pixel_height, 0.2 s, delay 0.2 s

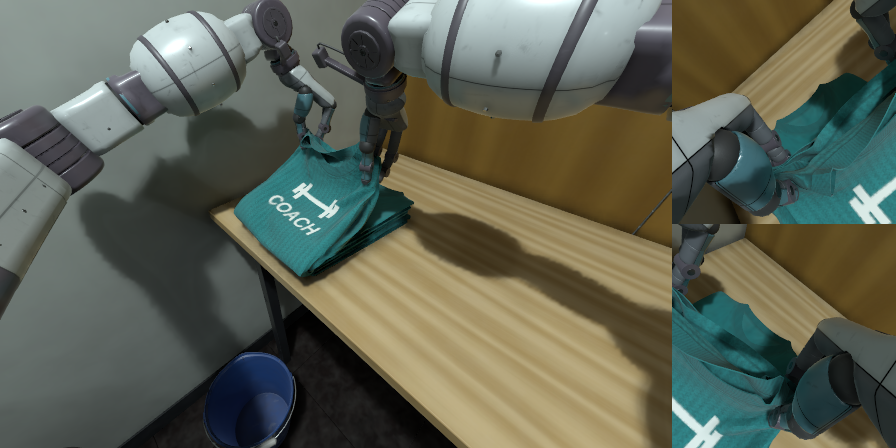R 76 263 514, -16 98 -15, 58 21 79, 3, tips 21 37 155, 30 59 154, 6 61 155. L -61 261 672, -15 98 -14, -86 -20 -48, 6, tips 21 -39 154, 31 -64 155, 5 -66 154. Base. Head 31 38. Camera 441, 0 61 79, 100 0 0

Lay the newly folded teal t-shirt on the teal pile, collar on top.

R378177155494500508497t502523493i499492497m500495498 L318147158494500508494t502480494i499512495m501505498 B500500500 E500500
